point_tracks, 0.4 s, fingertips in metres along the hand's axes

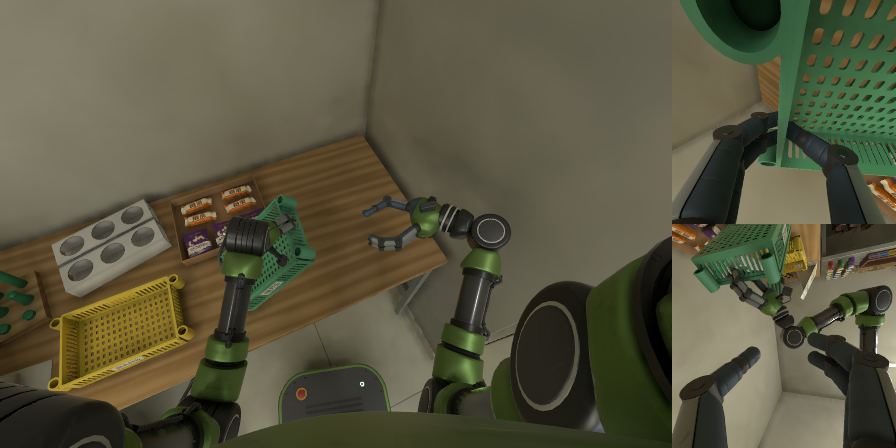R 81 4 670, -98 19 6, 13 85 -50, 52, tips 0 -35 146, 12 34 147, -12 34 147. L -132 4 833, 40 -27 87, -67 56 48, 0, tips 0 6 144, 12 -7 146, -12 -7 146. Base. Camera 972, 0 -51 -86
0: (426.2, 214.5, 0.662)
1: (368.8, 211.4, 0.688)
2: (375.0, 239.3, 0.652)
3 thumb: (0.000, -0.035, 0.146)
4 index: (0.012, 0.034, 0.147)
5 middle: (-0.012, 0.034, 0.147)
10: (259.9, 238.3, 0.728)
11: (284.8, 226.6, 0.837)
12: (289.2, 222.6, 0.828)
13 thumb: (0.000, 0.006, 0.144)
14 index: (0.012, -0.007, 0.146)
15 middle: (-0.012, -0.007, 0.146)
base: (0.000, 0.000, 0.000)

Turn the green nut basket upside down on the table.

0: (379.1, 223.4, 0.672)
1: (323.7, 220.3, 0.693)
2: (328.4, 248.6, 0.657)
3 thumb: (0.000, -0.035, 0.145)
4 index: (0.012, 0.034, 0.146)
5 middle: (-0.012, 0.034, 0.146)
10: (216.1, 239.4, 0.684)
11: (259.5, 219.0, 0.763)
12: (260.6, 214.5, 0.747)
13 thumb: (0.000, -0.026, 0.119)
14 index: (0.012, 0.022, 0.128)
15 middle: (-0.012, 0.022, 0.129)
